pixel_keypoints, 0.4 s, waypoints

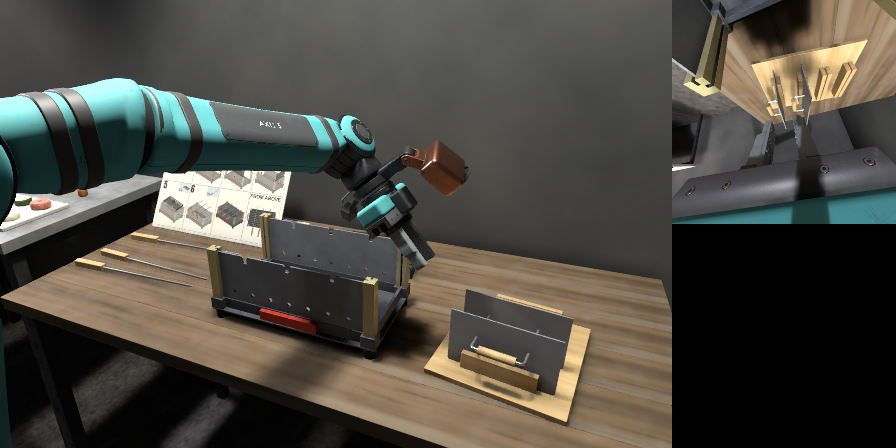R 142 55 783, 58 81 -1, 50 -35 79, 26. Base. Camera 546, -2 -92 -39

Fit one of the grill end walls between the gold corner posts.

R639499486683597476690578476 B500500500
